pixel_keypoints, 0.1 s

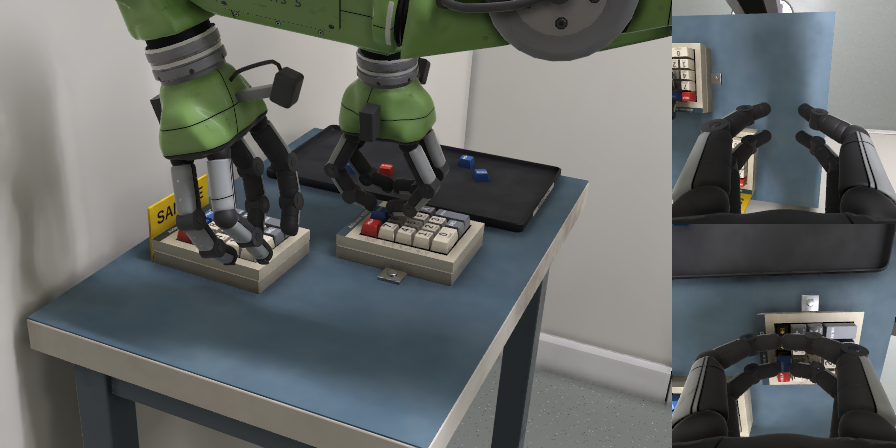R 56 -21 965, 4 83 56, 90 22 -39, 0, tips 18 -10 128, 18 5 127, -18 13 130, -18 -13 131. L -68 9 769, 30 87 39, -42 49 -77, 30, tips 18 23 146, 18 -23 147, -18 -23 147, -18 23 147. Base. Camera 452, 2 -90 -44

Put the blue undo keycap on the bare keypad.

R550322501542470501559476501t500500500i500499500m500492496r500509496 L370321500407535502433496498t500500500i500500500m500500500r500500500 B500500500
